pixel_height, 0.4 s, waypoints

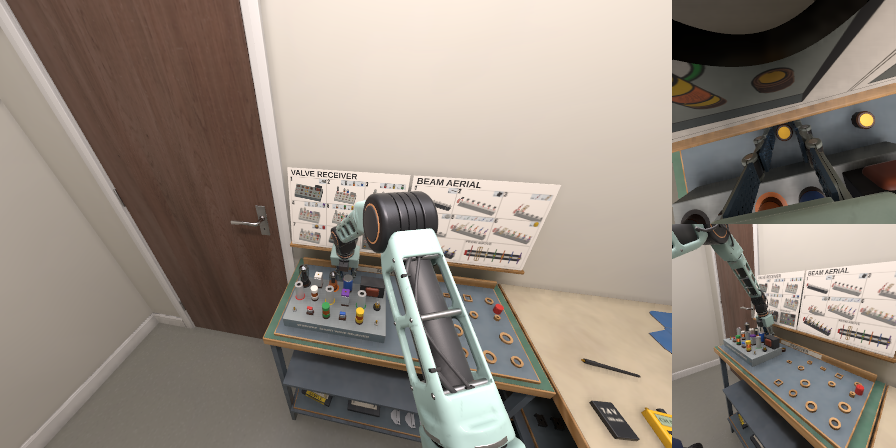R 43 672 648, 6 95 30, 98 0 -19, 35. Base. Camera 714, 0 55 84, 100 0 0

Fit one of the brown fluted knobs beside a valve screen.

R346274039500500500481 B500500500
